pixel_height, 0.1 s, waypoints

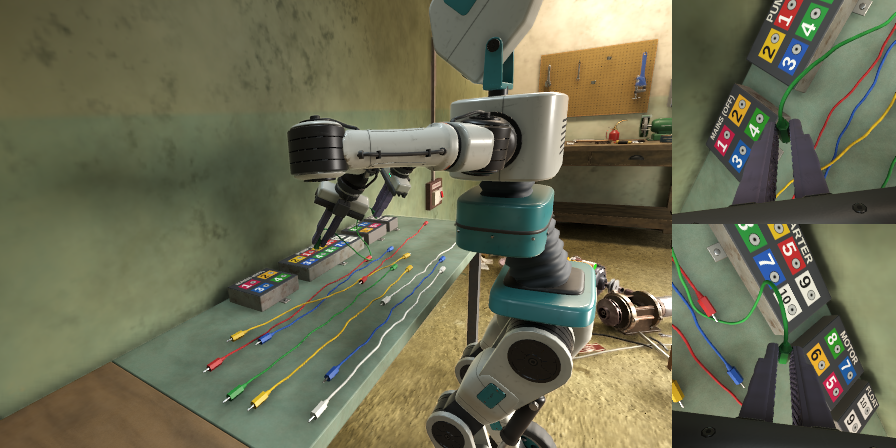R 120 299 1208, -41 83 39, -19 -49 85, 13. L -64 298 928, -47 81 34, 88 45 13, 13. Base. Camera 450, -2 27 96, 100 7 0

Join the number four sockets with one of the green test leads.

R362216151478499515487 L311241152522500486487 B500500500
